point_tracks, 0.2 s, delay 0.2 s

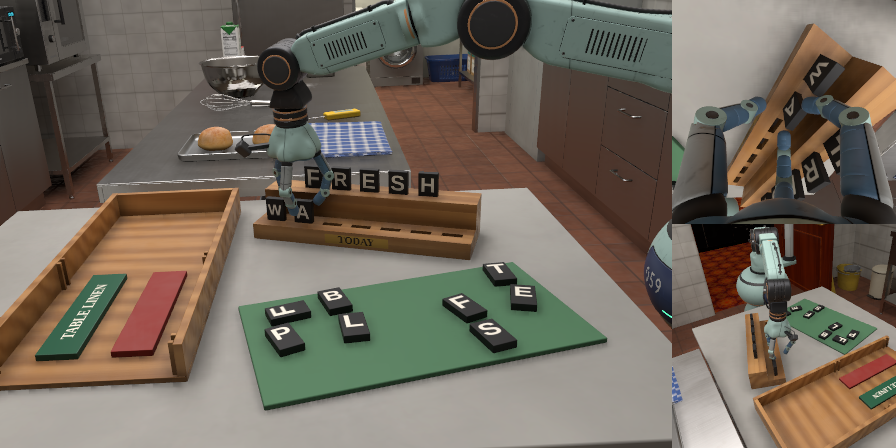R -66 -44 1187, 8 89 46, 31 -46 83, 47, tips 0 -32 147, 27 16 147, -27 16 147. Base. Camera 481, -4 -93 -37
0: (292.2, 137.7, 1.132)
1: (292.5, 207.3, 1.159)
2: (305.6, 191.7, 1.215)
3: (0.000, -0.032, 0.147)
4: (0.027, 0.016, 0.147)
5: (-0.027, 0.016, 0.147)
base: (0.000, 0.000, 0.000)

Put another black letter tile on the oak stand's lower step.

0: (291.6, 129.6, 1.125)
1: (291.8, 199.7, 1.152)
2: (305.2, 184.4, 1.208)
3: (0.000, -0.031, 0.146)
4: (0.028, 0.016, 0.147)
5: (-0.028, 0.016, 0.147)
